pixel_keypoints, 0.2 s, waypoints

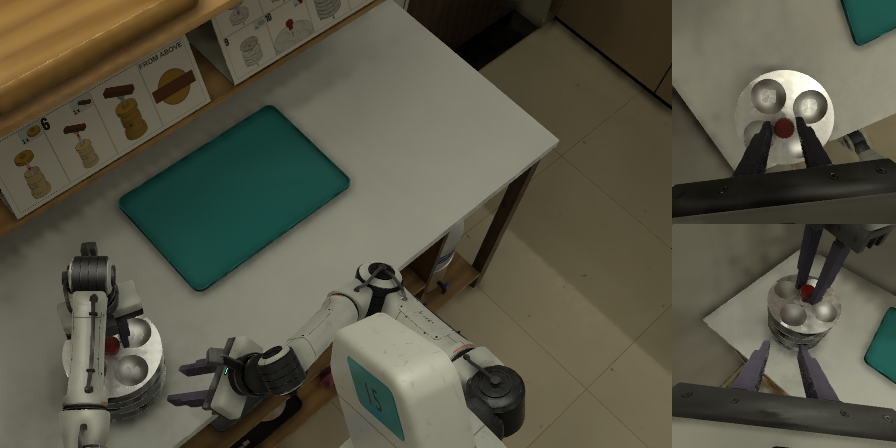R -267 281 1591, -71 21 67, 27 -81 53, 46. L -402 214 1627, -10 52 85, 91 -31 29, 40. Base. Camera 2466, 10 -52 -85

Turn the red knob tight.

R389729500 L268633500288661502263693497 B500500500
